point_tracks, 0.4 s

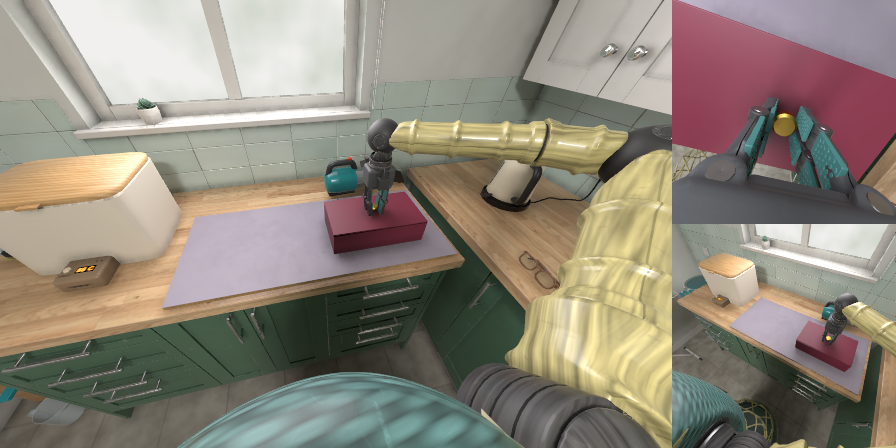R 126 -58 749, 0 74 67, 98 -15 16, 27. Base. Head -20 42. Camera 582, 0 -74 -67
0: (377.6, 172.9, 0.668)
1: (366.2, 206.2, 0.745)
2: (379.9, 204.3, 0.753)
base: (0.000, 0.000, 0.000)
head: (-0.354, 0.736)

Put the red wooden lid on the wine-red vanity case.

0: (377.2, 173.8, 0.670)
1: (363.7, 207.2, 0.746)
2: (381.7, 204.6, 0.756)
